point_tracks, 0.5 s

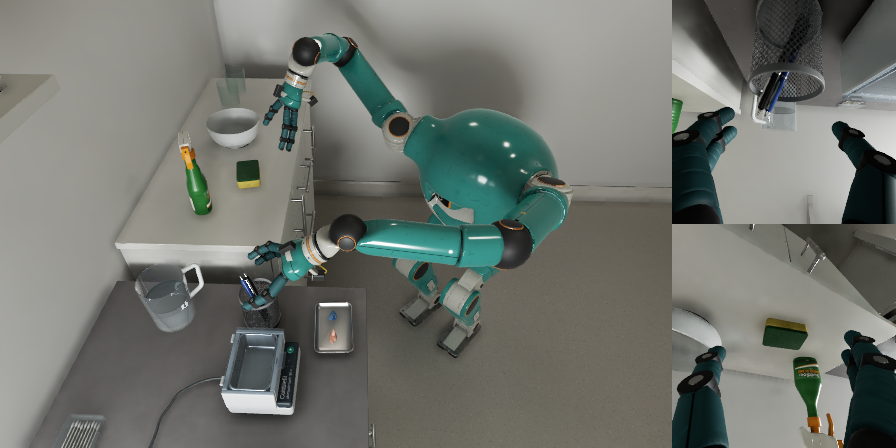R -170 -259 1218, -40 79 46, 46 61 -65, 126, tips 0 -75 146, 12 74 147, -12 74 147. L -170 115 888, -82 42 38, 1 68 -73, 108, tips 0 63 146, 12 -62 147, -12 -61 146. Camera 1570, 0 -73 -68
0: (289.9, 92.3, 1.163)
1: (265.8, 120.0, 1.265)
2: (284.8, 144.3, 1.171)
3: (0.000, -0.075, 0.146)
4: (0.012, 0.074, 0.147)
5: (-0.012, 0.074, 0.147)
10: (298.6, 256.2, 0.842)
11: (248.4, 304.2, 0.841)
12: (256.4, 255.9, 0.934)
13: (0.000, 0.063, 0.146)
14: (0.012, -0.062, 0.147)
15: (-0.012, -0.061, 0.146)

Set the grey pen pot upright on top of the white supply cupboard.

0: (289.9, 92.3, 1.163)
1: (265.8, 120.1, 1.265)
2: (284.8, 144.3, 1.170)
10: (299.0, 256.8, 0.846)
11: (250.0, 305.5, 0.846)
12: (257.3, 257.1, 0.939)
14: (0.012, -0.061, 0.147)
15: (-0.012, -0.061, 0.147)
